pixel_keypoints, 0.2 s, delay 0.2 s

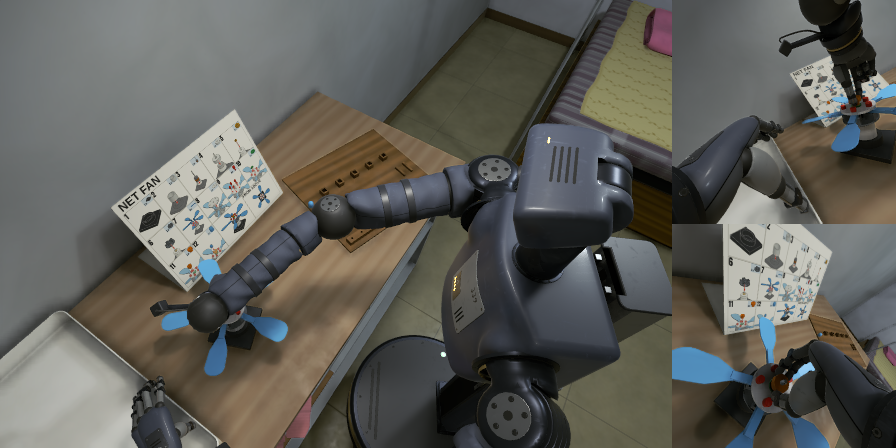R -265 191 993, -5 57 82, -1 -82 57, 22, tips 14 28 124, 25 65 125, 5 65 125, -10 43 56, -22 41 51. L -337 375 862, -14 1 99, 58 81 8, 96, tips 15 12 123, 21 -106 124, 4 -106 125, -12 -107 122, -28 -104 102. Base. Camera 1088, 5 -57 -82

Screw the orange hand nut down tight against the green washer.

R380583499394630498386603500t500494500i500507500m500507500r500499503l500499502 L322809500 B500500500
